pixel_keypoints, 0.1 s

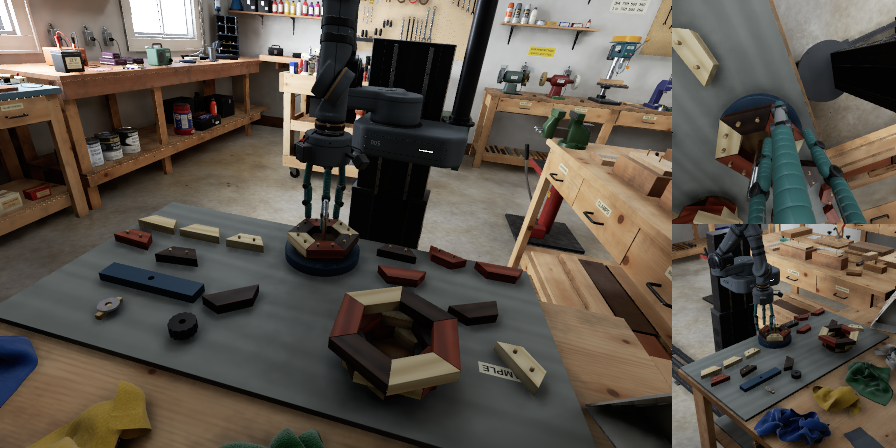R -32 -17 836, -9 88 46, -8 -47 88, 62. Base. Camera 459, 8 -88 -47

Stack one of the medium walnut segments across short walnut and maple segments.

R484402487482488488479465488
